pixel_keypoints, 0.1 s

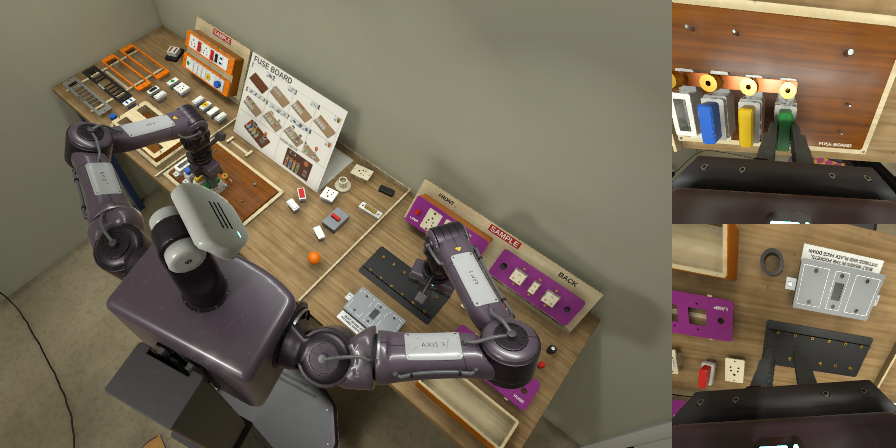R 240 185 1231, -1 53 85, -89 -38 23, 24. L -404 -135 1501, 0 53 85, 74 57 -35, 17. Base. Camera 1270, 0 -53 -85

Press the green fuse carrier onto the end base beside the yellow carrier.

R597572501597607500581597500 L367407508378444509375440505 B500500500
